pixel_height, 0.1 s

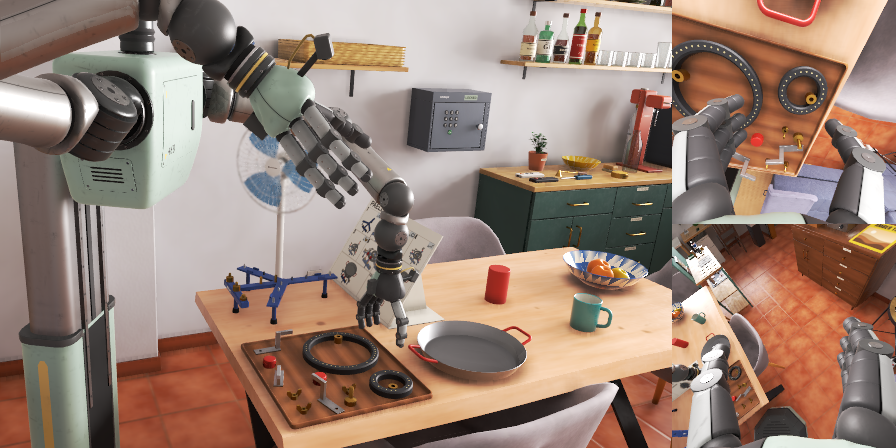R 31 148 759, 80 60 1, -13 19 -97, 126, tips 0 -75 145, 23 74 147, 0 74 147, -23 74 147. L 150 652 1311, 1 100 0, 57 -1 -82, 94, tips 0 59 146, 23 -53 147, 0 -53 147, -23 -53 147. Base. Camera 789, 2 29 96, 100 -6 0

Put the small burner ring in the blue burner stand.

R353158641500500500500 L383331131500500500484t500493500i500511500m500511500r500511500 B500500500
